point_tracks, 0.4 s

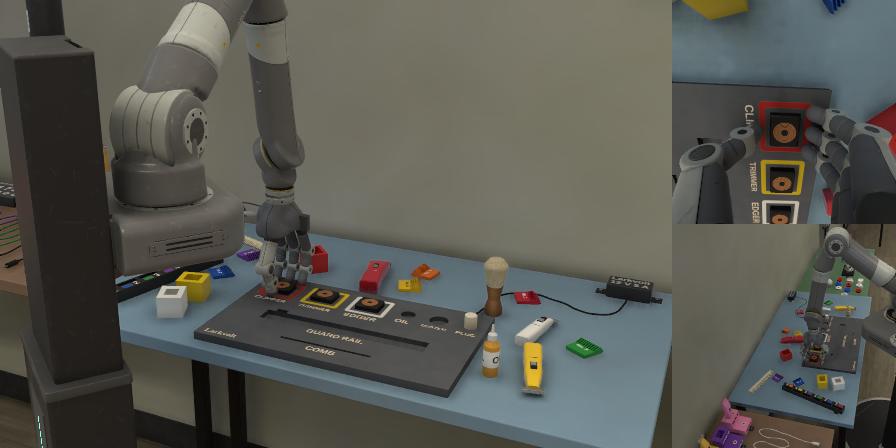R -115 116 1742, -1 94 34, 43 -31 85, 56, tips 0 -40 176, 30 37 178, 0 40 178, -30 37 178. Base. Camera 732, 0 -94 -33
0: (279.3, 224.6, 1.701)
1: (271.2, 285.1, 1.710)
2: (288.7, 272.0, 1.774)
3: (0.000, -0.040, 0.176)
4: (0.030, 0.037, 0.178)
5: (0.000, 0.040, 0.178)
6: (-0.030, 0.037, 0.178)
base: (0.000, 0.000, 0.000)

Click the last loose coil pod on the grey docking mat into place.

0: (279.9, 218.8, 1.700)
1: (271.9, 279.3, 1.709)
2: (289.3, 266.4, 1.773)
5: (0.000, 0.039, 0.178)
6: (-0.030, 0.038, 0.178)
